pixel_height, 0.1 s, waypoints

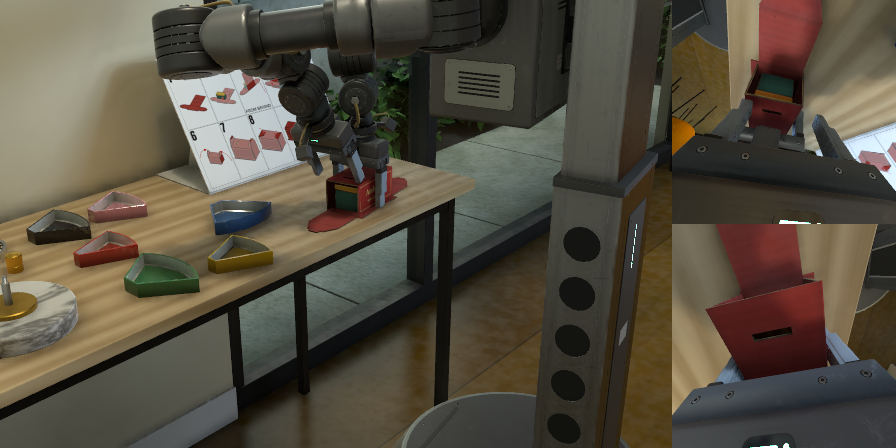R 35 608 1610, 0 100 0, 84 0 -55, 84. L -7 543 1575, 27 88 39, -83 2 55, 84. Base. Camera 624, -1 38 92, 100 2 0

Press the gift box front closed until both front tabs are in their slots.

R361193019501501500500 L335170085500500501500 B500500500
